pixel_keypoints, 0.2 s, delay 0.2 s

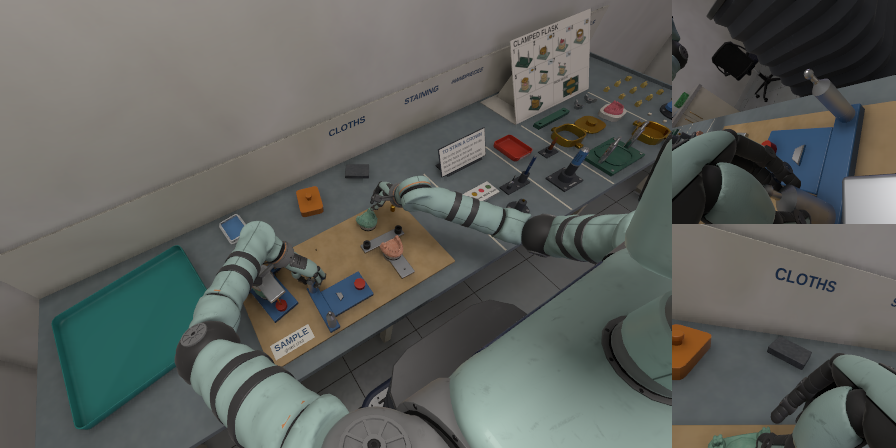R 110 -58 930, -40 53 74, 1 -81 59, 5, tips 13 27 104, 13 52 105, 6 37 62. L -68 154 832, 8 58 81, -99 -5 13, 15, tips 12 -27 104, 20 -54 105, 4 -54 105. Base. Camera 827, -8 -59 -80

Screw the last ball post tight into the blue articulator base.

R558430499536472502536466496t500500500i500500500m500500500 L467551500472581503476590496t502489497i500505498m500504498 B500500500
